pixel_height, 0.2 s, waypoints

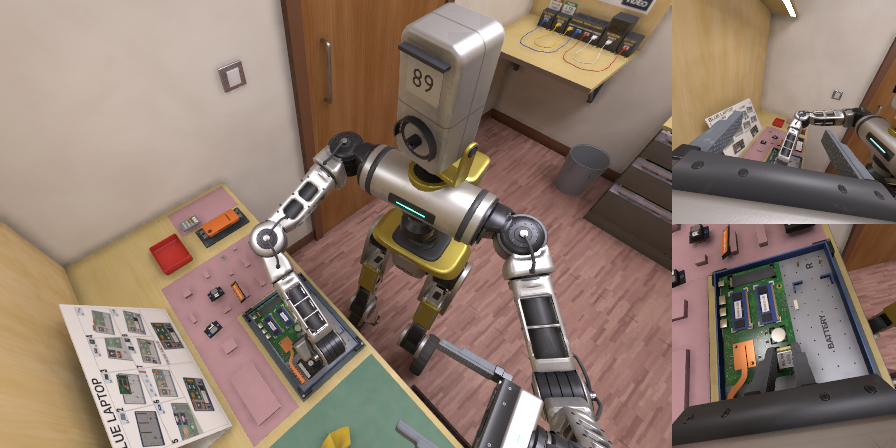R -116 991 346, -38 82 44, 76 0 64, 21. L 106 490 100, -82 7 57, 58 3 82, 110. Base. Camera 1020, -2 80 60, 100 3 0

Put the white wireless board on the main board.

R304332030500500500496 L426386530 B500500500
